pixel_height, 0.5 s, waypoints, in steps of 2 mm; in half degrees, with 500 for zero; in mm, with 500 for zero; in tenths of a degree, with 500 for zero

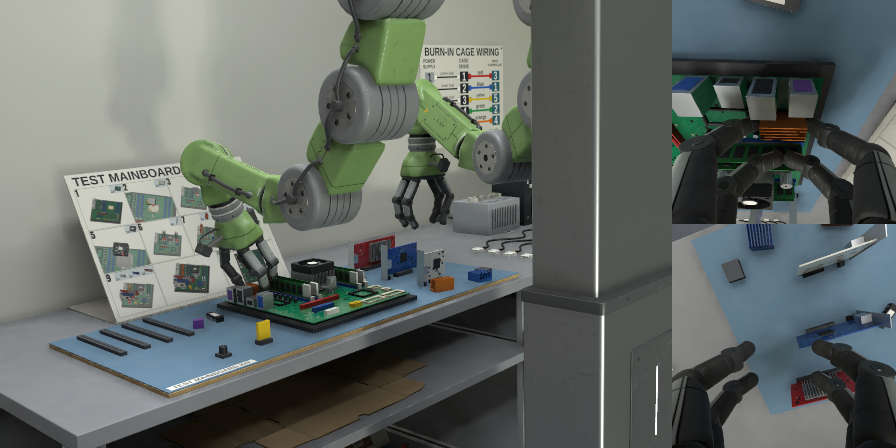R 177 279 1699, 0 100 0, -87 0 -48, 56, tips 19 -36 146, 18 36 147, -18 36 147, -18 -36 147. L -161 346 1461, 27 93 27, -70 0 71, 42, tips 18 28 146, 18 -30 147, -18 -7 141, -18 7 141. Base. Camera 1258, -1 16 99, 100 4 0

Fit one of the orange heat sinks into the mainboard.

R423218490500500500501t500500500i500500500m500500500r500500500 L257278460501500500512t500506500i500493500m500477505r500523505 B500500500
